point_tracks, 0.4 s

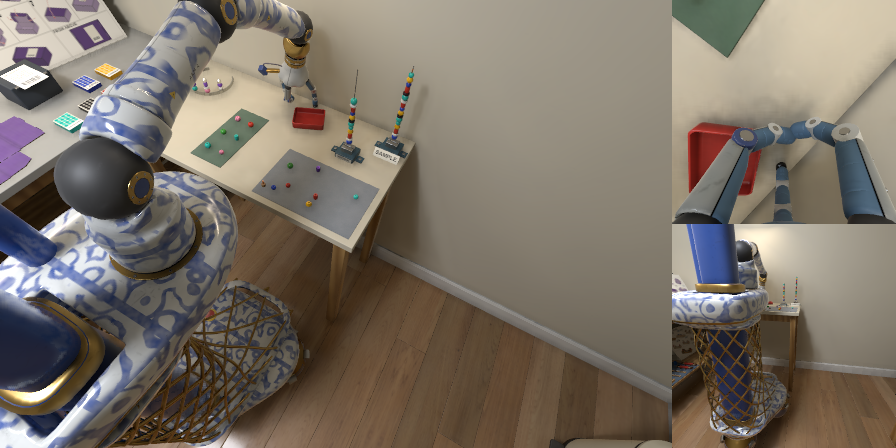R -148 -404 1048, -20 40 89, 33 -83 45, 51, tips 0 6 136, 10 11 138, -70 38 146. Base. Camera 1479, 6 -54 -84
0: (293.1, 69.0, 0.941)
1: (285.5, 106.8, 1.032)
2: (294.2, 92.4, 1.064)
3: (0.000, 0.006, 0.136)
4: (0.010, 0.011, 0.138)
5: (-0.070, 0.038, 0.146)
base: (0.000, 0.000, 0.000)

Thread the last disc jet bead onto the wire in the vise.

0: (291.9, 69.4, 0.943)
1: (284.6, 106.5, 1.035)
2: (292.7, 93.2, 1.065)
3: (0.000, 0.013, 0.130)
4: (0.002, 0.001, 0.132)
5: (-0.067, 0.041, 0.148)
